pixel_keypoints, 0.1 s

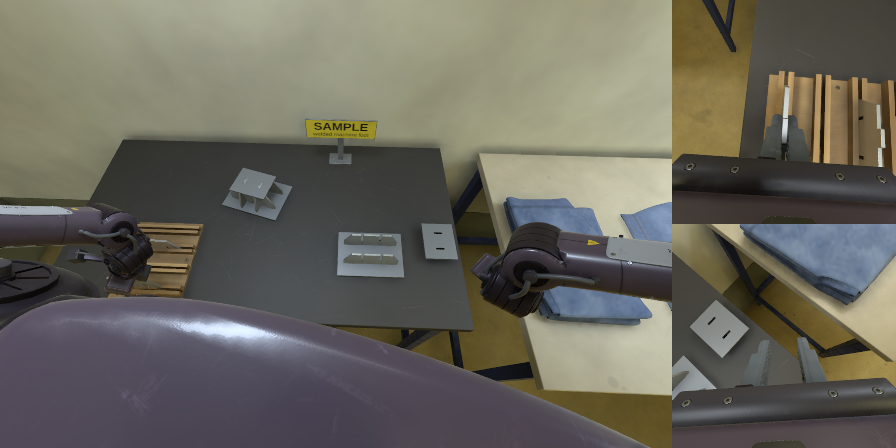R 354 115 638, 42 8 91, 68 64 -37, 30. L -526 141 738, -54 40 74, 4 -86 50, 5. Base. Camera 1626, 0 -50 -87

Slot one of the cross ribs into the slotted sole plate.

R667586500 L290558489291575488288584493 B500500500
